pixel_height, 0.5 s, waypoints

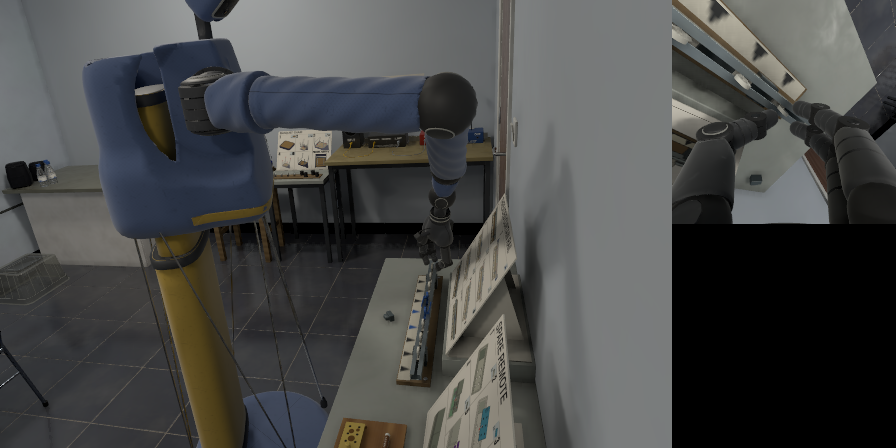R 242 715 1406, -5 95 32, -41 -31 86, 16, tips 0 -19 175, 15 20 178, -15 19 178. Base. Camera 798, -4 37 93, 99 10 0

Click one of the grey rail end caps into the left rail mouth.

R433252115500500500504t500496502i500500499m500502500 B500500500
